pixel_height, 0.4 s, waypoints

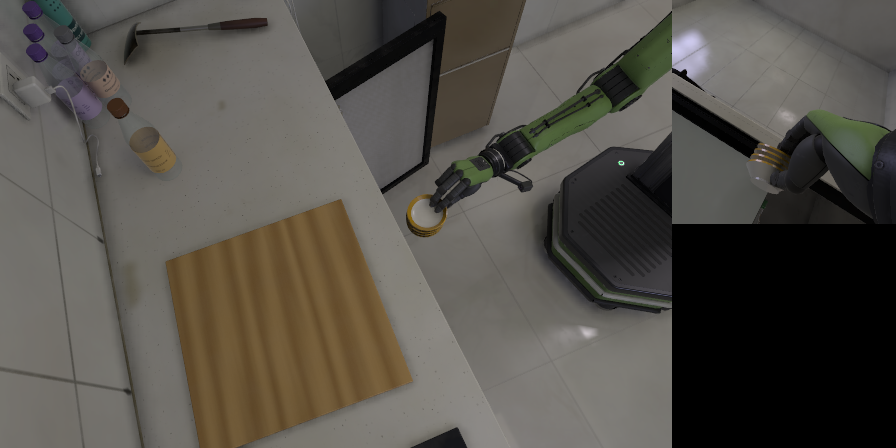R 117 912 454, -76 44 -48, -37 -90 -24, 14, tips 16 24 125, 24 53 125, 7 54 125, -10 44 56. Base. Camera 1254, -10 90 42, 99 11 0

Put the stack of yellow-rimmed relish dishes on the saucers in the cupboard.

R424191277499500502486t502520495i499493497m499492496r500499501 B500500500
